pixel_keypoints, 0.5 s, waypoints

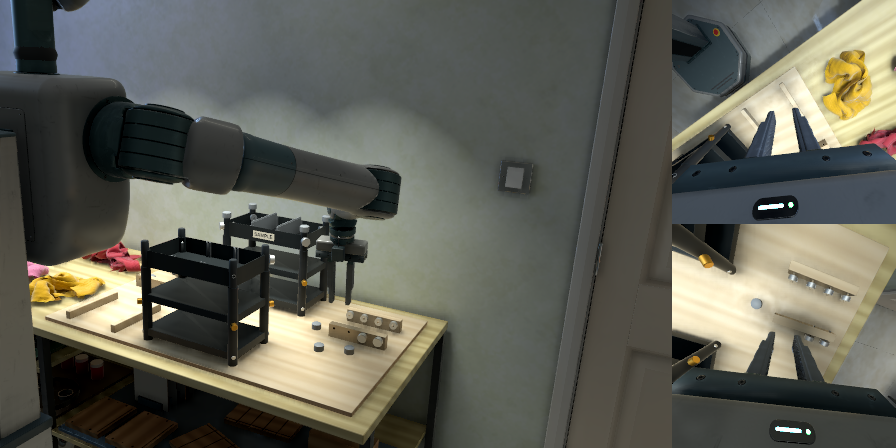R 11 200 1562, -3 95 30, 96 11 -24, 34. L -716 47 1612, -5 97 26, -63 -23 74, 32. Base. Camera 1511, 5 -96 -26

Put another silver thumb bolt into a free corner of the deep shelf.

R526591488515649492535656487 L239461500239521500245527500 B500500500
